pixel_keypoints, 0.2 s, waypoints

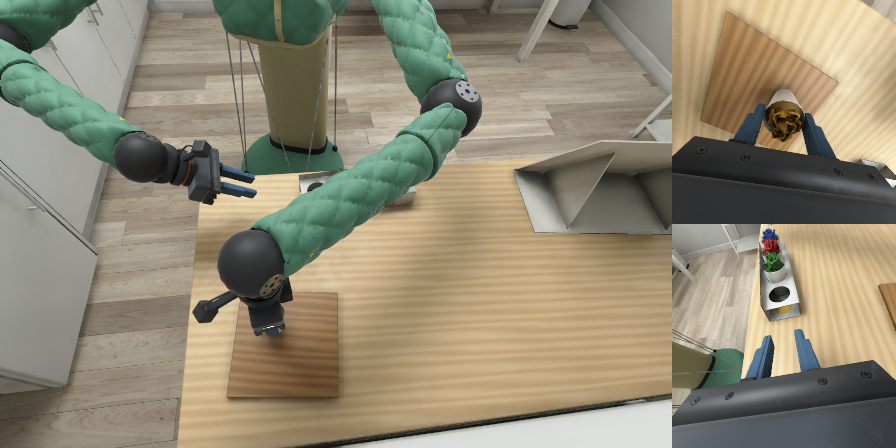R -186 -82 772, 77 17 61, 22 83 -51, 30. L -120 161 649, -5 53 85, -28 -82 50, 52. Camera 724, 5 -53 -85

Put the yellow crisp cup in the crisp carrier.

R356419500 L425595500429607498437659502
